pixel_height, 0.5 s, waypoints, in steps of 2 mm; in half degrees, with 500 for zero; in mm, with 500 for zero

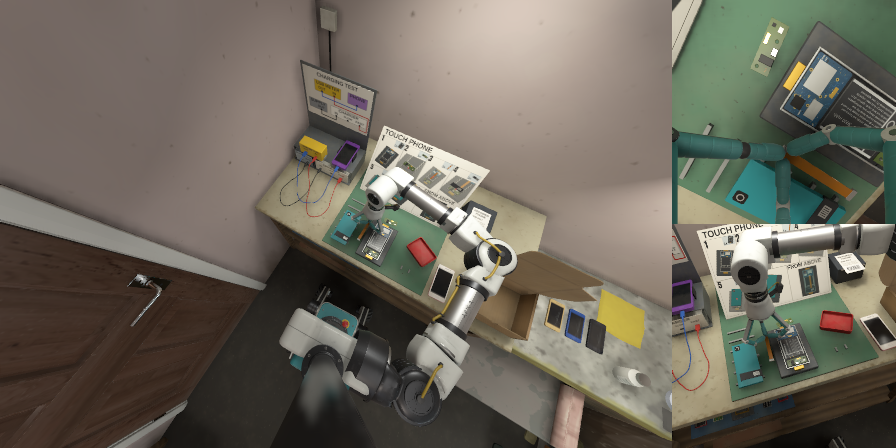R 138 924 354, -1 100 0, -46 0 -89, 6, tips 0 -6 166, 10 4 167, -10 4 168. Camera 1756, 0 93 36, 100 0 0

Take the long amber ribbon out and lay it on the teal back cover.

R354215408501495500494t500505497i490496495m510495494
